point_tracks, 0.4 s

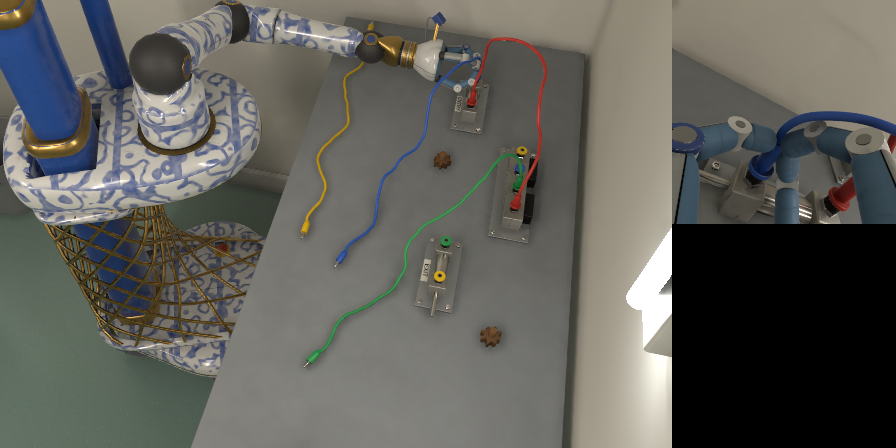R 322 -343 1578, 97 23 -11, -25 79 -57, 3, tips 0 -15 132, 5 3 132, -5 6 132. Base. Camera 1174, 0 -58 -82
0: (426.9, 57.8, 1.591)
1: (480.5, 65.3, 1.584)
2: (479.2, 72.1, 1.571)
3: (0.000, -0.015, 0.132)
4: (0.005, 0.003, 0.132)
5: (-0.005, 0.006, 0.132)
base: (0.000, 0.000, 0.000)

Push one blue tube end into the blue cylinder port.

0: (426.6, 57.1, 1.589)
1: (481.1, 60.9, 1.590)
2: (478.3, 75.0, 1.562)
3: (0.000, 0.012, 0.108)
4: (-0.024, -0.015, 0.092)
5: (0.023, -0.013, 0.094)
